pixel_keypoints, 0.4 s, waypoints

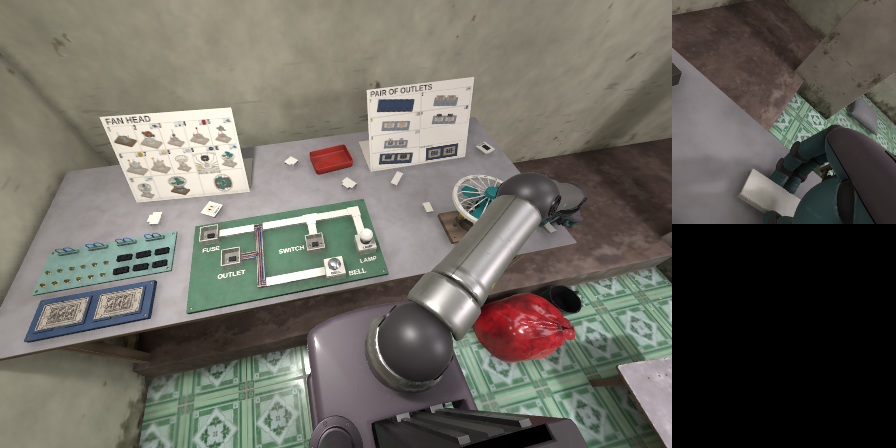R 745 -5 928, 0 55 84, 95 -26 17, 21, tips 15 28 124, 24 64 125, 6 65 125, -10 40 61, -21 40 55. Base. Camera 1608, 0 -55 -84

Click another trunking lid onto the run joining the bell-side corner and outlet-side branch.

R749447439717484447723481444t501516496i499491497m500492497r500501497l500501497 B500500500
